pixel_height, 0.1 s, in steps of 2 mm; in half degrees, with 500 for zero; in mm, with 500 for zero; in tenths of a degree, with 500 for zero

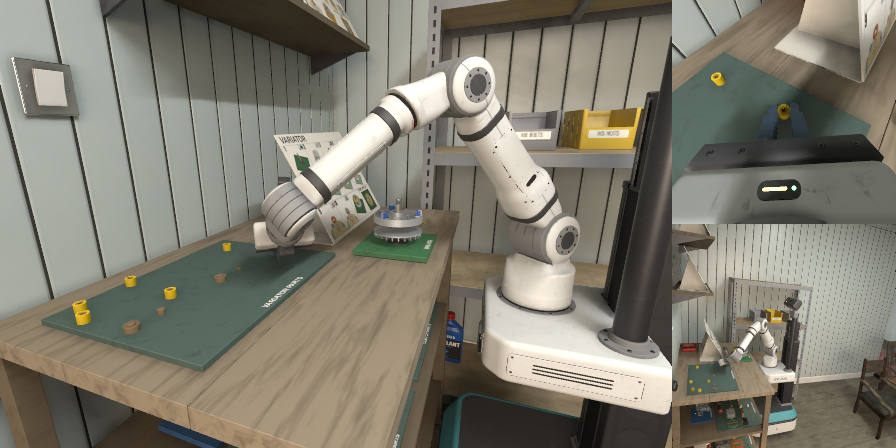R -127 252 733, -22 57 79, 96 0 27, 17. Base. Camera 1117, -1 26 97, 100 2 0

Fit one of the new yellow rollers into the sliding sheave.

R279245436500500500497 B500500500
